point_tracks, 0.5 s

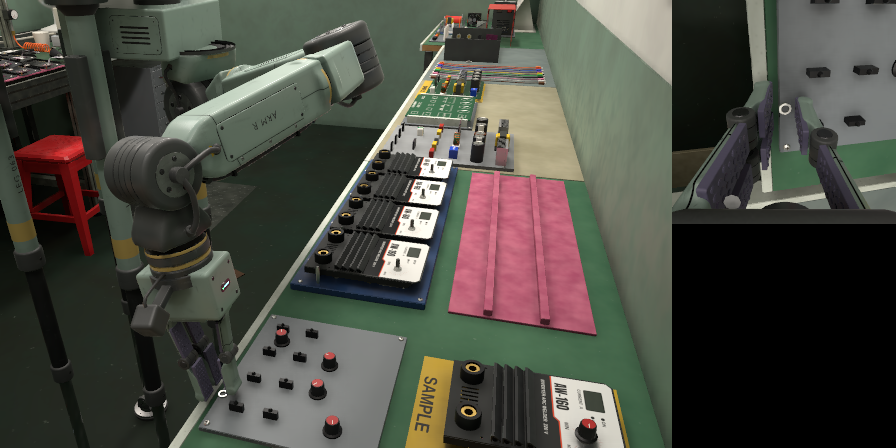R -132 172 627, 17 90 40, 95 -3 -32, 18. Base. Camera 1264, 0 -89 -45
0: (188.8, 284.4, 0.579)
1: (203.4, 374.8, 0.633)
2: (232.8, 376.6, 0.621)
base: (0.000, 0.000, 0.000)

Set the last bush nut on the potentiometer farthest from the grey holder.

0: (191.2, 288.4, 0.584)
1: (204.2, 377.6, 0.639)
2: (235.7, 379.6, 0.626)
